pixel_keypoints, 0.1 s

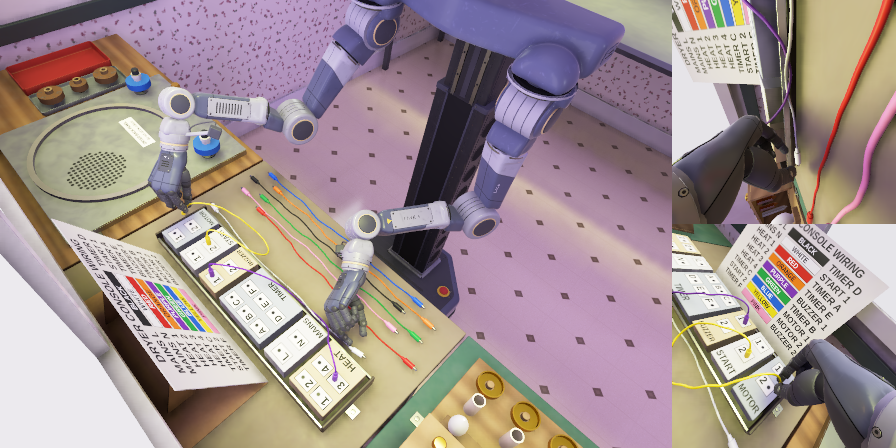R -357 -44 1046, 7 64 76, -33 74 -59, 0, tips 15 39 125, 17 55 126, 6 44 68, -10 41 60, -22 41 54. L 41 240 951, 40 92 4, 83 -38 41, 11, tips 15 -29 125, 15 -65 126, 7 -44 75, -10 -40 66, -21 -39 59. Base. Camera 920, 7 -62 -78

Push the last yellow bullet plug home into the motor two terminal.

R325413504351466498347475498t501510497i501491497m500500500r500500500l500500500 L496588500524658501511670499t500500500i500500500m500500500r500500500l501500500 B500500500
